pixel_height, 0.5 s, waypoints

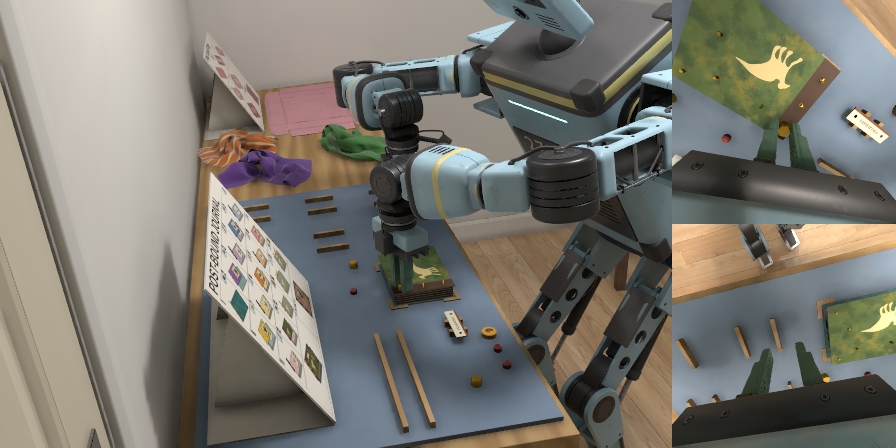R 86 660 1406, 0 100 0, 14 0 -99, 32. L 58 710 1172, 0 100 -1, 50 -1 -87, 16. Base. Camera 763, -4 44 90, 100 9 0

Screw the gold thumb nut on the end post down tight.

R405203103500499500500 L402281053500607499515 B500500500
